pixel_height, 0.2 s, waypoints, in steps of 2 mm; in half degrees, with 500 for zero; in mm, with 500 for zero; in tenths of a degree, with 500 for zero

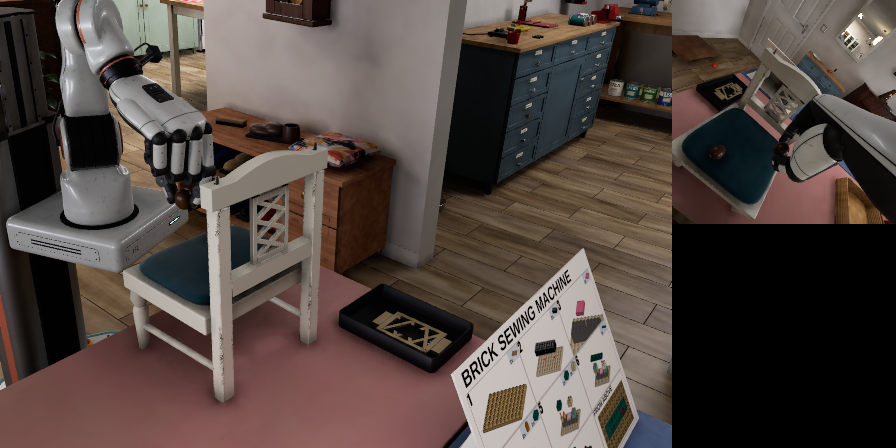R -224 414 941, 5 100 -6, 88 -7 -47, 10, tips 21 45 176, 22 90 178, 9 63 90, -14 59 80, -31 59 72. Base. Camera 1460, 2 44 90, 100 -5 0

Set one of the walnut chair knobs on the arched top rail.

R185174546500503500490t501512497i502488497m500501499r499502499l500500500 B500500500
